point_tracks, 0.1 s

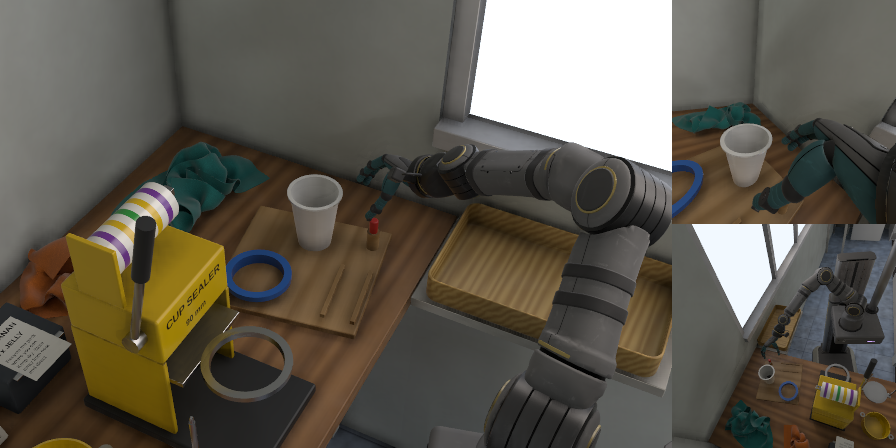R 51 -46 1417, -61 58 54, -11 -73 67, 71, tips 12 -3 104, 17 80 105, 3 81 105. Base. Camera 1063, 2 -74 -67
0: (414.9, 147.5, 1.352)
1: (370.1, 214.7, 1.387)
2: (362.8, 174.9, 1.448)
3: (0.012, -0.003, 0.104)
4: (0.017, 0.080, 0.105)
5: (0.003, 0.081, 0.105)
base: (0.000, 0.000, 0.000)

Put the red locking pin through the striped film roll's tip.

0: (431.0, 154.4, 1.386)
1: (385.0, 218.4, 1.421)
2: (381.9, 181.0, 1.485)
3: (0.013, -0.003, 0.104)
4: (0.017, 0.081, 0.105)
